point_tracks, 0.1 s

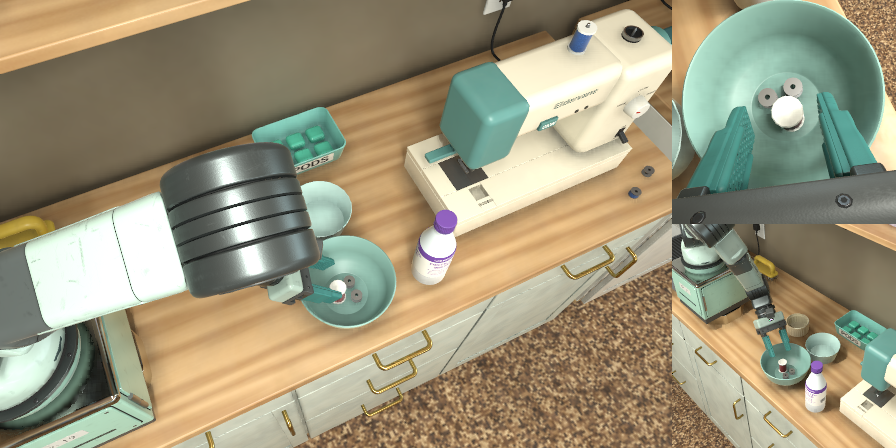R -14 93 866, 64 26 73, 21 85 -48, 50. Camera 892, 0 -49 -87
0: (274.4, 264.6, 0.779)
1: (322.5, 260.1, 0.883)
2: (330.9, 298.4, 0.850)

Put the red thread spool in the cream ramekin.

0: (281.5, 270.0, 0.801)
1: (327.5, 265.0, 0.905)
2: (335.9, 302.5, 0.871)
